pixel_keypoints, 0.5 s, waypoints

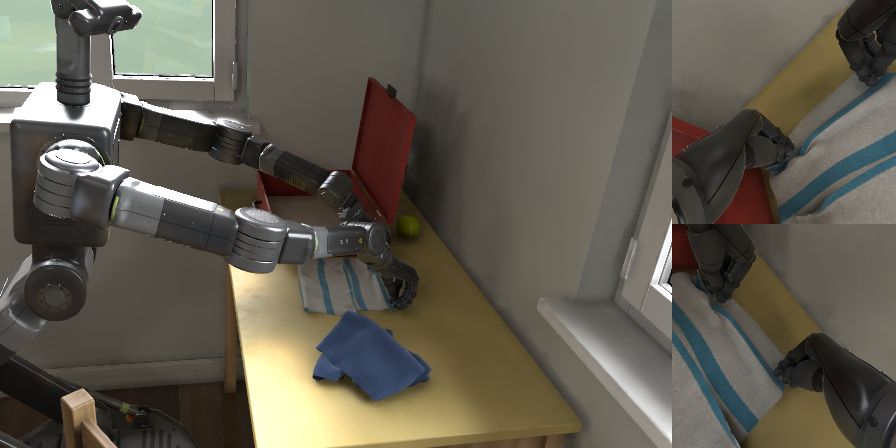R 132 176 1535, -4 89 45, 84 -21 49, 0, tips 13 56 121, 21 50 125, 2 47 124, -13 47 122, -28 49 109. L 97 100 1688, -4 91 42, -100 -1 -7, 0, tips 14 -54 122, 23 -53 126, 4 -47 125, -13 -47 121, -28 -49 110. Base. Camera 818, 8 -90 -43

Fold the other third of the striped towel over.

R561540497553610497560606497t508534477i497475487m503489494r500500500l500501500 L541490497533553498541553498t507464476i495529486m501512493r500500500l500500500
